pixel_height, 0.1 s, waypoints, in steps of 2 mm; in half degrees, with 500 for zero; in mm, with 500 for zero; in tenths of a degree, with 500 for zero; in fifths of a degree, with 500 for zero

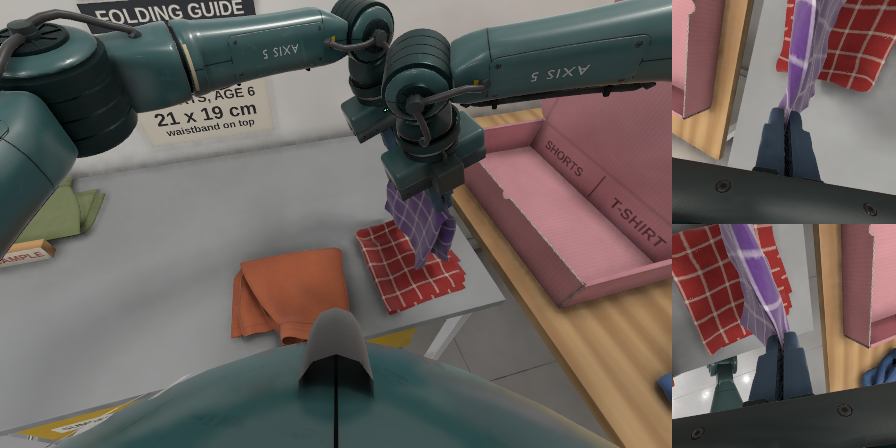R 151 335 325, 36 92 12, 88 -38 29, 3. L 103 336 443, 36 93 12, -87 38 -31, 3. Base. Head 0 50. Camera 1313, 0 77 64, 100 0 0

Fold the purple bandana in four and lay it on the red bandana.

R440200489500500500501 L397150488500500500501 B506460477 E501500
